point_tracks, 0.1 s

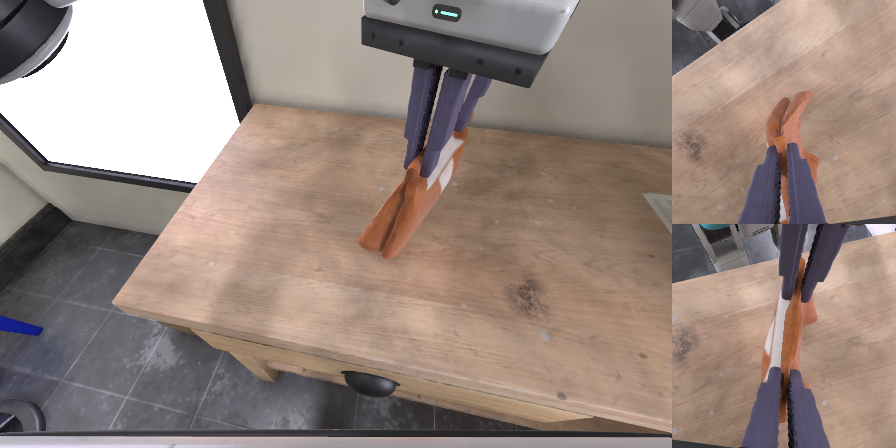R 155 -137 367, -18 78 59, -82 -45 35, 8. L 96 -72 316, 8 52 85, -82 -45 36, 8. Base. Head 0 52. Camera 589, 0 -62 -79
0: (502.8, 2.0, 0.296)
1: (464.5, 120.9, 0.362)
2: (443.5, 113.9, 0.372)
10: (448.3, 46.2, 0.214)
11: (409.2, 154.5, 0.321)
12: (432.2, 163.8, 0.311)
base: (0.000, 0.000, 0.000)
head: (0.001, 0.906)

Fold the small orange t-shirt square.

0: (510.2, 5.6, 0.289)
1: (472.5, 126.3, 0.355)
2: (451.6, 120.6, 0.363)
10: (478.6, 58.0, 0.201)
11: (426.0, 167.1, 0.308)
12: (450.4, 175.3, 0.300)
head: (0.002, 0.906)
